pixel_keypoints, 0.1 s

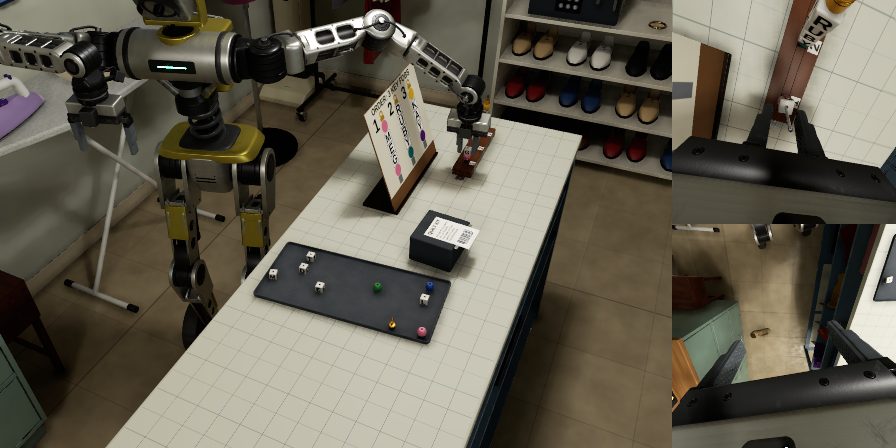R -507 -173 1450, 4 77 64, 98 9 -16, 110. L 372 -213 1845, 10 65 75, 93 20 -30, 30. Base. Camera 1113, -4 -77 -64

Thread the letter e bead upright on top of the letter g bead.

R259312500 L626344481633396481615391482
